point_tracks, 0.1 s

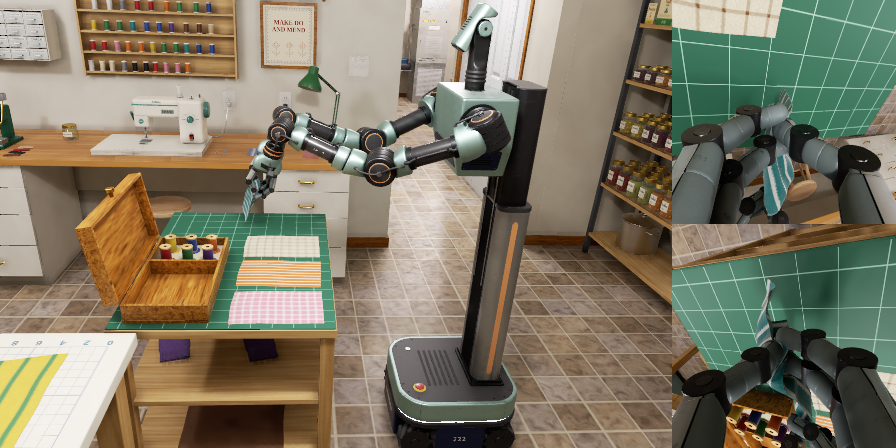R -261 -143 1793, -38 91 18, 93 37 7, 0, tips 0 -8 146, 12 2 146, -12 3 148. L -256 -98 1691, -40 77 49, -91 -26 -32, 0, tips 0 0 142, 12 -6 145, -12 5 144. Base. Camera 1582, 3 -92 -40
0: (270.8, 148.1, 1.772)
1: (255.4, 179.9, 1.793)
2: (260.9, 182.1, 1.794)
3: (0.000, -0.008, 0.146)
4: (0.012, 0.002, 0.146)
5: (-0.012, 0.003, 0.148)
10: (267.7, 161.2, 1.632)
11: (252.2, 191.5, 1.688)
12: (258.2, 193.3, 1.694)
13: (0.000, 0.000, 0.142)
14: (0.012, -0.006, 0.145)
15: (-0.012, 0.005, 0.144)
base: (0.000, 0.000, 0.000)

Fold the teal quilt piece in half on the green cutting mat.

0: (270.2, 147.4, 1.772)
1: (254.5, 179.1, 1.792)
2: (260.0, 181.4, 1.794)
3: (0.000, 0.016, 0.133)
4: (0.012, -0.012, 0.138)
5: (-0.012, -0.016, 0.137)
10: (267.0, 160.8, 1.631)
11: (251.2, 190.8, 1.687)
12: (257.2, 192.6, 1.693)
13: (0.000, -0.013, 0.134)
14: (0.012, 0.005, 0.140)
15: (-0.012, 0.016, 0.138)
